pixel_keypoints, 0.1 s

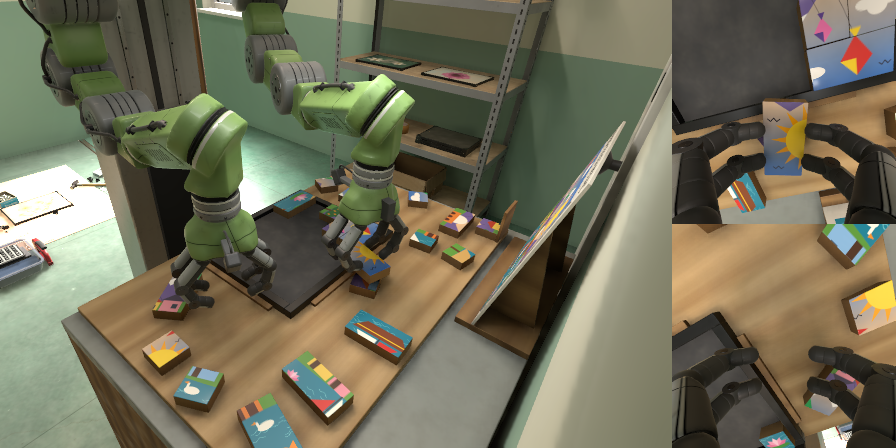R -163 105 603, -6 82 56, -90 20 -38, 48, tips 18 -32 131, 18 32 130, -18 32 130, -18 -32 130. L 46 59 669, -5 83 55, 81 -29 51, 38, tips 18 27 131, 18 -26 130, -18 -26 130, -18 27 130. Base. Camera 1323, 5 -83 -55

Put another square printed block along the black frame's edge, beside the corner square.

R378544404416641404362650421t500500500i500499500m500500500r500500500 L502461482507547480488562486t500495498i500508497m500508497r500492497 B500500500
